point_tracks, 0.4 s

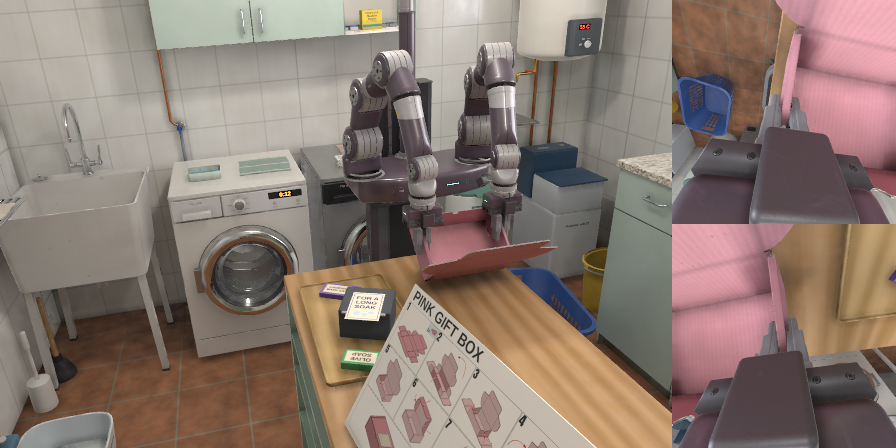R 233 65 1459, 6 92 39, -97 14 -20, 13. L 455 29 1503, 5 91 40, -97 14 -20, 13. Base. Camera 746, -6 -92 -39
0: (421.3, 205.5, 1.413)
1: (426.9, 246.1, 1.463)
2: (415.4, 248.0, 1.456)
10: (501.6, 193.0, 1.455)
11: (493.2, 234.3, 1.500)
12: (504.1, 232.6, 1.507)
base: (0.000, 0.000, 0.000)

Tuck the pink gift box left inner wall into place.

0: (422.2, 209.5, 1.418)
1: (425.7, 250.2, 1.466)
2: (418.8, 251.4, 1.462)
10: (500.4, 198.3, 1.460)
11: (494.5, 239.0, 1.506)
12: (501.0, 237.8, 1.510)
